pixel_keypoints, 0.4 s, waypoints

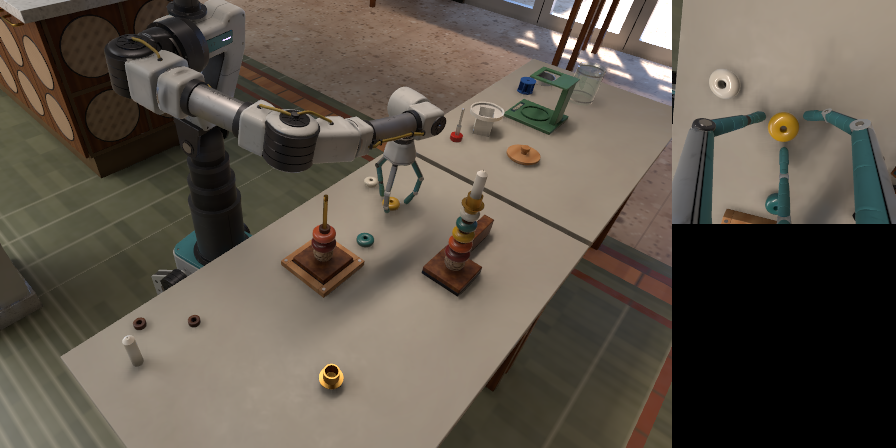R 156 -65 1322, -5 73 68, 60 57 -57, 66, tips 0 -38 200, 35 20 200, -35 20 199. Base. Camera 864, 5 -73 -68

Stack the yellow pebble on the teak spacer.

R560416504546456501563477507t500508500i492496500m507496500 B500500500
